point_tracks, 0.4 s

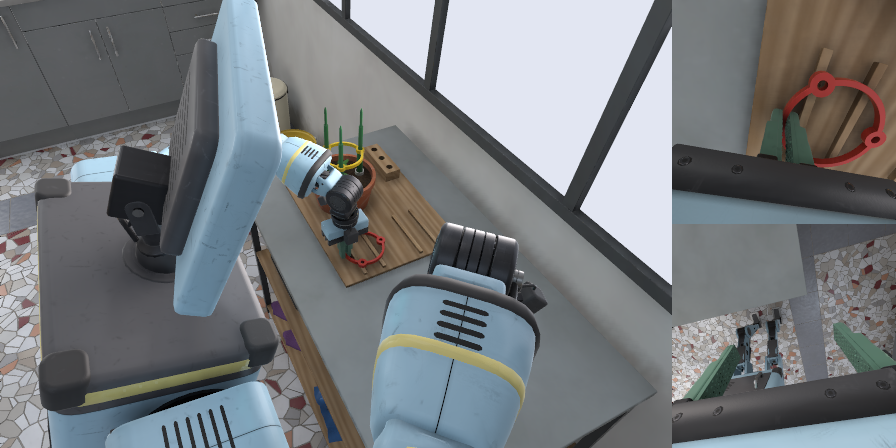R 128 184 586, 1 69 72, 42 65 -63, 110. L 24 75 1252, 2 70 71, 90 -32 29, 6. Base. Camera 986, -1 -69 -72
0: (453.9, 317.2, 0.500)
1: (410.4, 328.7, 0.628)
2: (468.9, 417.3, 0.545)
10: (343.9, 219.5, 1.166)
11: (348.5, 249.6, 1.256)
12: (339.7, 252.9, 1.248)
base: (0.000, 0.000, 0.000)

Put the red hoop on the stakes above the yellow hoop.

10: (343.5, 204.1, 1.135)
11: (347.2, 236.4, 1.224)
12: (340.3, 238.9, 1.218)
